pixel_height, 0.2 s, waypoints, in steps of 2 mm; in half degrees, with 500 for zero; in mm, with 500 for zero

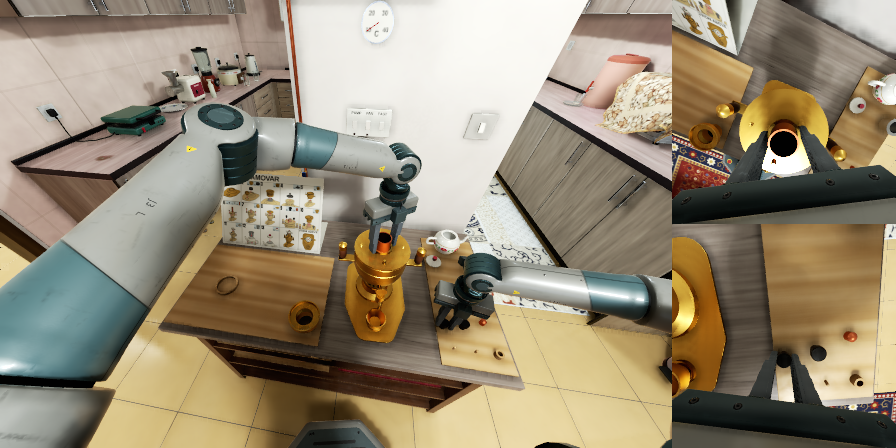R 327 685 297, 0 100 0, 93 0 -37, 25. L 136 495 444, 0 100 0, 91 0 41, 58. Camera 1521, 0 68 73, 100 0 0

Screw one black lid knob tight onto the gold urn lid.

R444322418500500500475 L382244513500500500511
